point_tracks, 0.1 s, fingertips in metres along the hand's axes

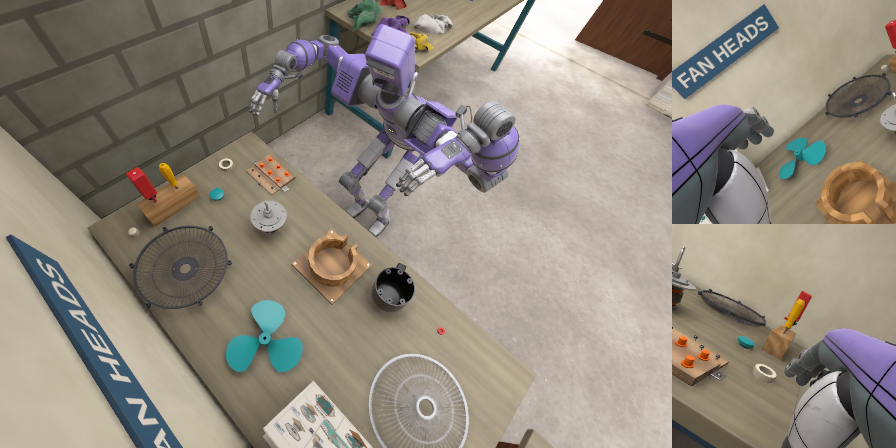R -294 -476 1345, -22 82 53, -51 36 -78, 96, tips 15 -12 123, 21 106 124, 4 106 125, -13 107 122. L 222 -114 847, -30 57 77, 80 -29 53, 96, tips 15 28 113, 21 -123 112, 4 -125 112, -13 -127 108. Base. Camera 1040, 8 -50 -86
0: (268.6, 80.4, 1.282)
1: (274.4, 109.3, 1.391)
2: (255.6, 111.6, 1.300)
3 thumb: (0.015, -0.012, 0.123)
4 index: (0.021, 0.106, 0.124)
5 middle: (0.004, 0.106, 0.125)
6 ring: (-0.013, 0.107, 0.122)
10: (443.5, 146.3, 0.755)
11: (432.2, 175.7, 0.878)
12: (403.3, 185.2, 0.817)
13 thumb: (0.015, 0.028, 0.113)
14 index: (0.021, -0.123, 0.112)
15 middle: (0.004, -0.125, 0.112)
16 ring: (-0.013, -0.127, 0.108)
base: (0.000, 0.000, 0.000)

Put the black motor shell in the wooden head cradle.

0: (270.4, 81.3, 1.278)
1: (274.7, 107.9, 1.394)
2: (258.1, 113.0, 1.305)
10: (442.8, 168.7, 0.746)
11: (429.3, 198.3, 0.865)
12: (399.0, 204.2, 0.801)
13 thumb: (0.015, 0.033, 0.110)
14 index: (0.021, -0.126, 0.110)
15 middle: (0.004, -0.126, 0.111)
